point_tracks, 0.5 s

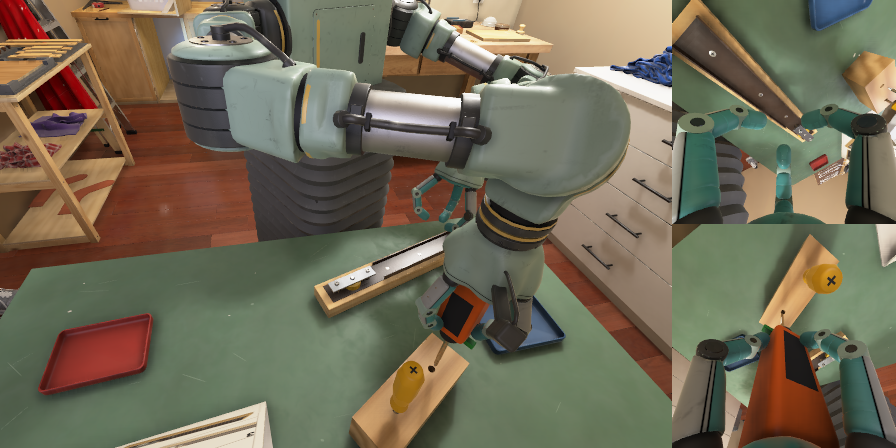R 151 113 397, -4 73 68, -72 -50 49, 41, tips 0 -26 145, 24 15 146, -27 13 146. L 207 -1 658, -30 89 35, 41 45 -79, 42, tips 0 29 133, 25 -14 133, -25 -15 133. Base. Camera 558, 4 -75 -66
0: (494.6, 249.2, 0.316)
1: (480.8, 331.4, 0.382)
2: (436.3, 300.0, 0.412)
3: (0.000, -0.026, 0.145)
4: (0.024, 0.015, 0.146)
5: (-0.027, 0.013, 0.146)
10: (461.9, 166.6, 0.616)
11: (447.0, 229.7, 0.633)
12: (426.7, 216.1, 0.683)
13: (0.000, 0.029, 0.133)
14: (0.025, -0.014, 0.133)
15: (-0.025, -0.015, 0.133)
base: (0.000, 0.000, 0.000)

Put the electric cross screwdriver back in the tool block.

0: (483.5, 274.3, 0.341)
1: (465.0, 343.2, 0.412)
2: (434.3, 320.0, 0.434)
3: (0.000, -0.003, 0.134)
4: (-0.008, -0.003, 0.127)
5: (0.007, -0.004, 0.126)
10: (461.8, 166.6, 0.617)
11: (447.0, 229.6, 0.633)
12: (426.6, 216.0, 0.683)
